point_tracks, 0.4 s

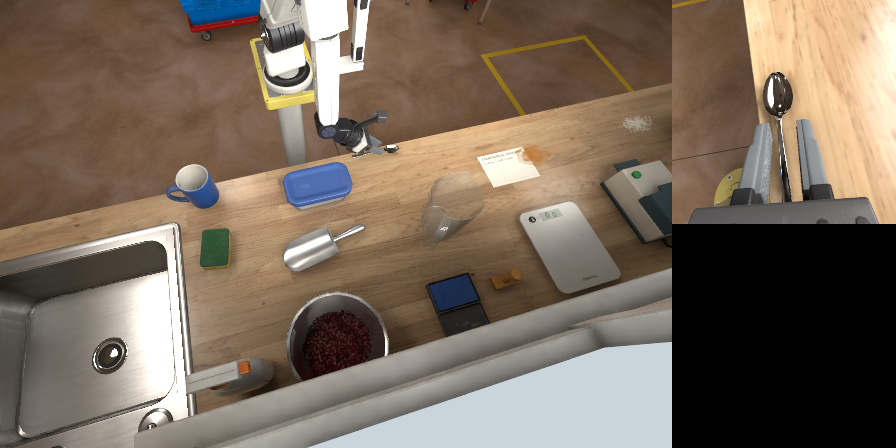R 117 -216 907, 74 14 66, 19 89 -41, 19. Camera 768, 2 -41 -91
0: (346.1, 131.8, 0.828)
1: (375.1, 140.5, 0.914)
2: (378.4, 151.6, 0.899)

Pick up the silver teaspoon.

0: (345.5, 134.6, 0.844)
1: (374.0, 142.9, 0.931)
2: (377.3, 153.8, 0.915)
